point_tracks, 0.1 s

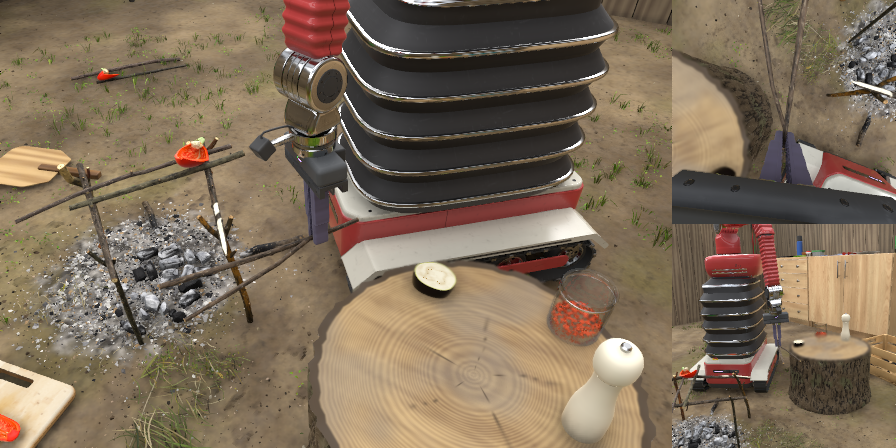R -29 15 907, 2 78 63, -45 -56 70, 7. Camera 968, 1 -76 -65
0: (314.3, 171.8, 0.831)
1: (320.7, 236.7, 0.897)
2: (313.9, 227.5, 0.916)

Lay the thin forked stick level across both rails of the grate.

0: (282.0, 161.2, 0.851)
1: (289.8, 224.4, 0.920)
2: (285.3, 217.8, 0.934)
